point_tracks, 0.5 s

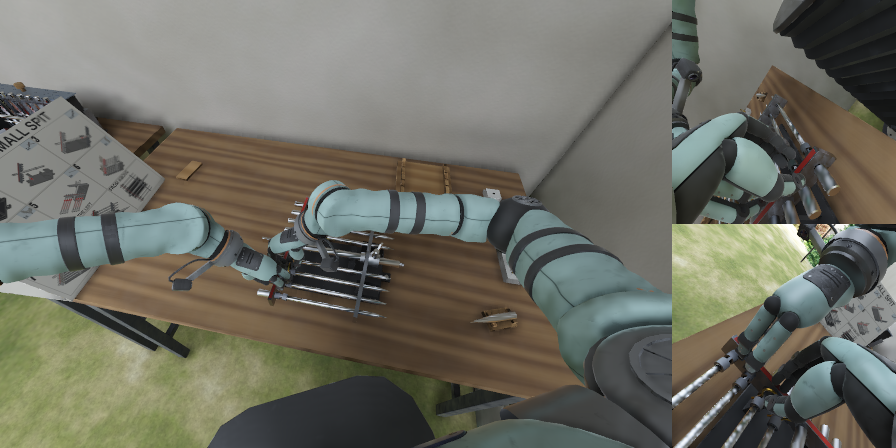R -101 86 574, -2 63 78, -99 -10 5, 13, tips 12 27 104, 17 52 105, 4 52 105. L -129 120 551, 10 51 85, -97 -12 18, 17, tips 13 -24 104, 18 -54 105, 3 -54 105. Base. Camera 613, 2 -63 -78
0: (279.5, 228.7, 0.481)
1: (295.1, 264.1, 0.573)
2: (279.9, 262.5, 0.575)
3: (0.012, 0.027, 0.104)
4: (0.017, 0.052, 0.105)
5: (0.004, 0.052, 0.105)
10: (250.4, 258.2, 0.449)
11: (263.2, 280.4, 0.555)
12: (280.3, 283.5, 0.548)
13: (0.013, -0.024, 0.104)
14: (0.018, -0.054, 0.105)
15: (0.003, -0.054, 0.105)
base: (0.000, 0.000, 0.000)

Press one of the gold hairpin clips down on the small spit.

0: (279.7, 231.0, 0.485)
1: (295.2, 265.7, 0.577)
2: (280.0, 264.1, 0.579)
3: (0.013, 0.027, 0.105)
4: (0.017, 0.052, 0.106)
5: (0.004, 0.052, 0.106)
10: (251.8, 263.5, 0.458)
11: (264.2, 284.4, 0.563)
12: (281.0, 287.4, 0.557)
